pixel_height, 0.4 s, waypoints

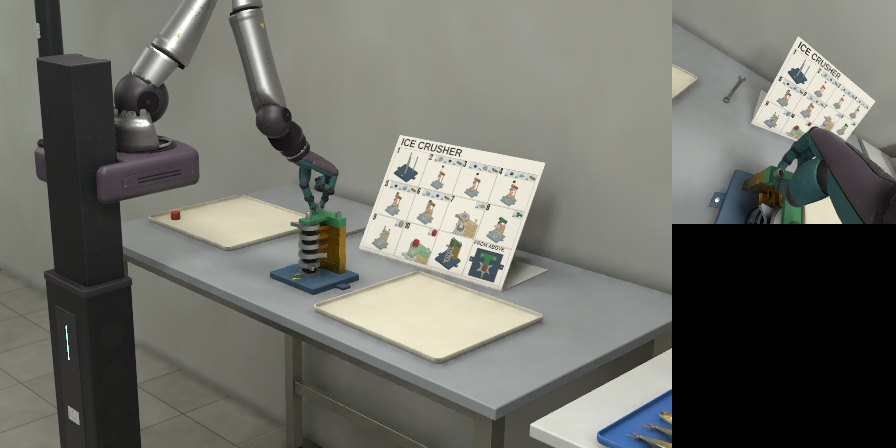R -42 649 2240, 0 100 0, 88 0 48, 1, tips 15 35 124, 16 57 125, 7 45 63, -11 43 56, -22 42 51. Base. Camera 813, 0 30 95, 100 0 0

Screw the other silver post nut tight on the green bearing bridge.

R316203163499597501499t505519493i503484493m500500501r500500500l501499500 B500500500
